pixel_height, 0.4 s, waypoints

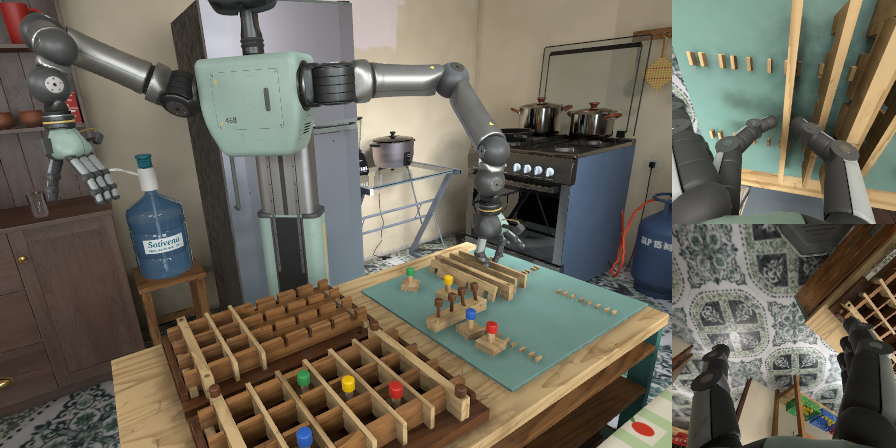R -589 193 887, 0 100 0, 97 0 -23, 126, tips 0 -75 145, 23 74 147, 0 74 147, -23 74 147. L 408 491 1058, 10 99 6, -85 11 -52, 15, tips 0 17 145, 23 -103 129, 0 -15 147, -23 -99 132. Base. Camera 542, -2 32 95, 100 6 0

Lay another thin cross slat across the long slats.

R078194349500500500500i500500500m500500500r500500500 L490259051499501501497t500497500i500500500m500503500r500496496 B500500500
